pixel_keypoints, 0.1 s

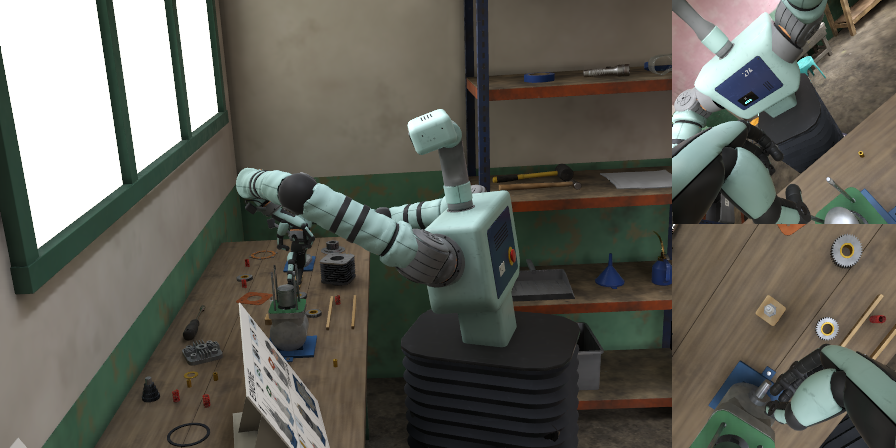R -123 154 2124, -19 73 -66, 19 68 71, 6, tips 13 30 104, 18 49 106, 4 49 105. L -102 70 1979, 5 99 15, -100 4 6, 19, tips 14 -18 90, 14 -62 91, 5 -37 62. Base. Camera 886, -7 -96 -28

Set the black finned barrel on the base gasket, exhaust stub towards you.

R464534499452577498455589501t500500500i500500500m500500500 L456470499450540500468539499t500500500i500500500m500500499 B500497502
